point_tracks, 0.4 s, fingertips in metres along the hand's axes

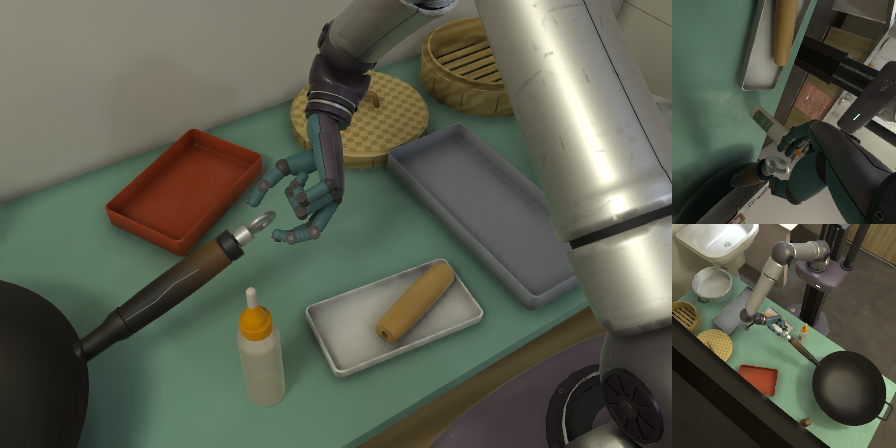R -81 -10 782, -80 59 -8, 60 79 -12, 37, tips 15 20 124, 24 72 125, 6 73 125, -10 40 66, -22 39 59. Base. Camera 1620, 1 -67 -74
0: (347.0, 158.7, 0.792)
1: (255.9, 196.8, 0.786)
2: (282.9, 233.6, 0.779)
3 thumb: (0.015, 0.020, 0.124)
4 index: (0.024, 0.072, 0.125)
5 middle: (0.006, 0.073, 0.125)
6 ring: (-0.010, 0.040, 0.066)
7 little: (-0.022, 0.039, 0.059)
base: (0.000, 0.000, 0.000)

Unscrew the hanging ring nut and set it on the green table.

0: (348.3, 158.7, 0.792)
1: (259.8, 200.1, 0.787)
2: (281.1, 229.3, 0.778)
3 thumb: (0.015, 0.026, 0.124)
4 index: (0.024, 0.066, 0.125)
5 middle: (0.006, 0.066, 0.125)
